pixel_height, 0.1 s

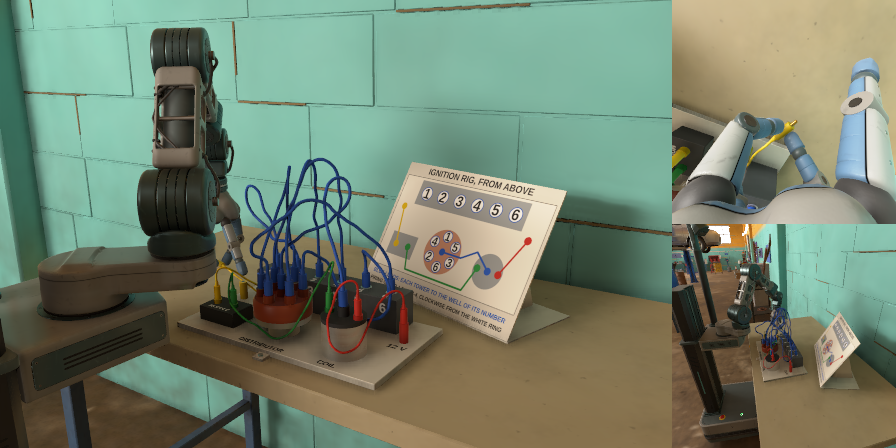R -273 468 1400, 1 100 0, 81 -1 58, 8, tips 0 -13 157, 112 0 148, 0 14 157, -110 0 149. Base. Camera 529, -1 27 96, 100 2 0

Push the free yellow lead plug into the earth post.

R220259070499497501492t500505498i500500500m500493497r499500500 B500500500
